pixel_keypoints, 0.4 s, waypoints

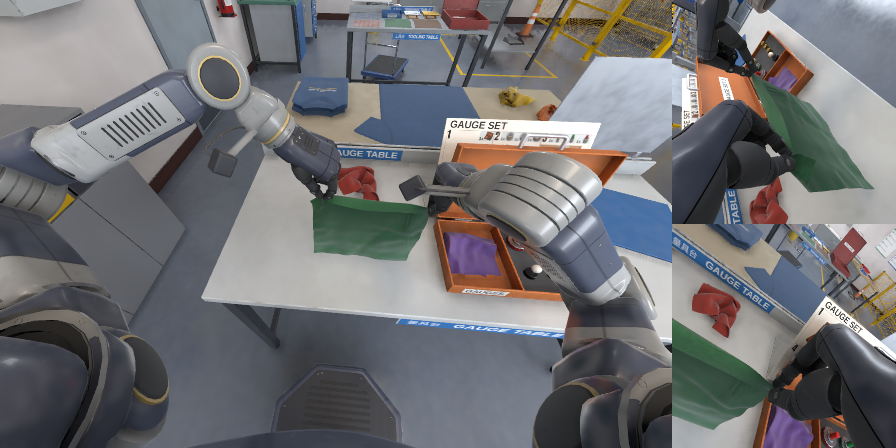R 189 -34 456, 2 44 90, 13 -89 43, 0, tips 16 38 125, 17 51 126, 6 45 63, -10 43 56, -22 42 51. L -33 -59 457, 1 44 90, -98 -17 9, 0, tips 15 -47 124, 15 -60 126, 6 -45 63, -10 -43 56, -22 -42 51. Base. Head 5 52. Camera 606, 0 -61 -79

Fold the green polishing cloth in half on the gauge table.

R619418543593485529592468534t503532485i506470484m500500500r500500500l501499501 L479395541480456531489459531t504473487i506529486m500501500r500500500l500500500 B500500500
